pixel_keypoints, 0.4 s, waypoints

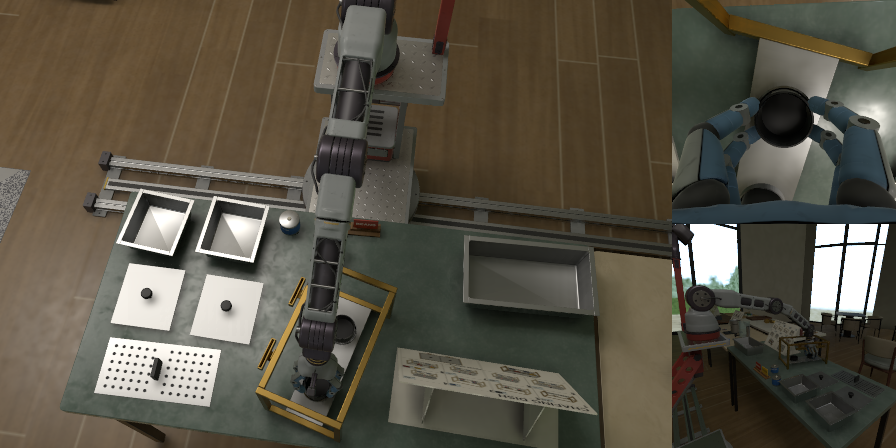R -47 400 1543, -3 64 77, -99 -13 7, 52, tips 19 -34 146, 18 34 146, -18 34 146, -18 -34 146. Base. Camera 1607, 0 -46 -89

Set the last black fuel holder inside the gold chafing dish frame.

R481703500498739500463732501t500491500i500508500m500509500r500491500 B500499500
